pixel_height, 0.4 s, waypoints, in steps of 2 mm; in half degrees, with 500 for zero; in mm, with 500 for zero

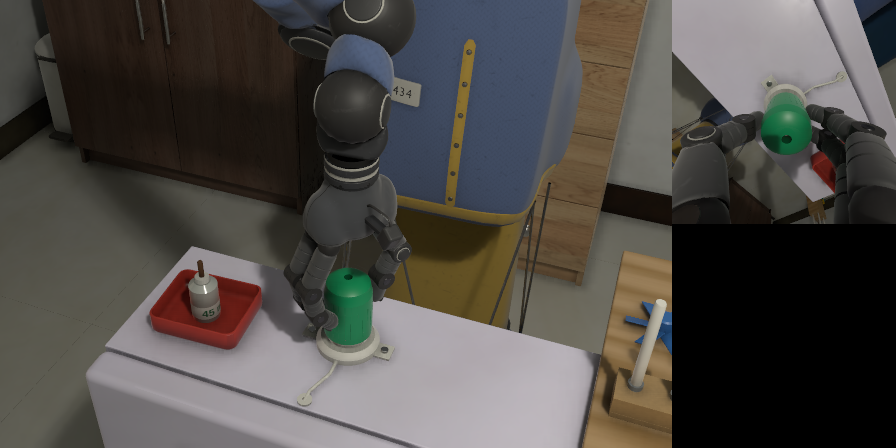R 14 675 749, 0 100 1, -87 0 -49, 50, tips 0 -36 176, 15 37 178, -15 36 178. Camera 1671, 0 60 80, 100 0 0

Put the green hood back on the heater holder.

R349297497500553500485t500523493i500481495m500481496
